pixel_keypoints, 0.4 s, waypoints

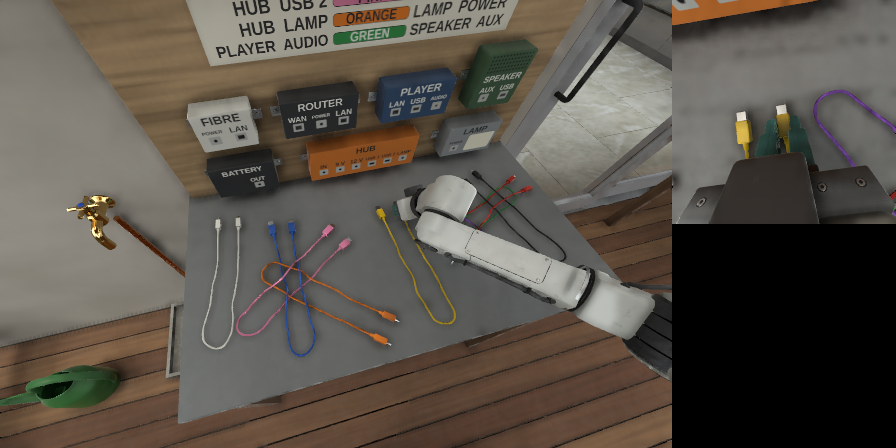R 174 -41 728, -17 2 99, 95 -26 17, 16. Base. Head -14 57. Camera 608, 0 -54 -84

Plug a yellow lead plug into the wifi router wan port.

R586465479560474484567471481 B500500500
